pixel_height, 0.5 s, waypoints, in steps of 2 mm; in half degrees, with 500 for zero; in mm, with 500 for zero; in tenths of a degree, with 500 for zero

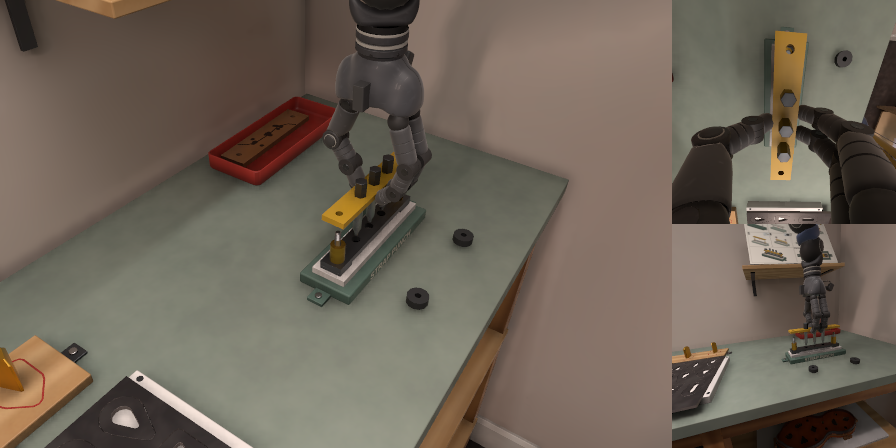R 65 424 626, 2 100 -1, 84 -3 -54, 25, tips 0 -24 176, 15 24 178, -15 24 178. Base. Camera 1403, 2 62 78, 100 -4 0

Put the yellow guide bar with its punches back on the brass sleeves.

R370188483499500498485t500529486i500476491m500477491 B500500500
